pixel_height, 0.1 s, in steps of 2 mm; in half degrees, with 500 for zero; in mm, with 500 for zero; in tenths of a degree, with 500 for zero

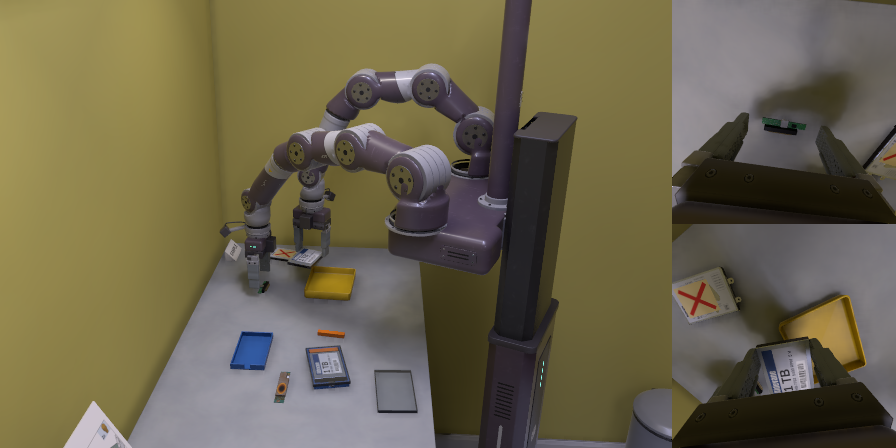R -61 829 1770, 0 100 0, 92 0 -39, 69. L -203 878 1703, 0 100 0, 18 0 98, 94. Base. Camera 1736, 0 39 92, 100 -1 0

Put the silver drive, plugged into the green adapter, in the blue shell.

R311248454500500500490 L258275428500500500460 B500500500
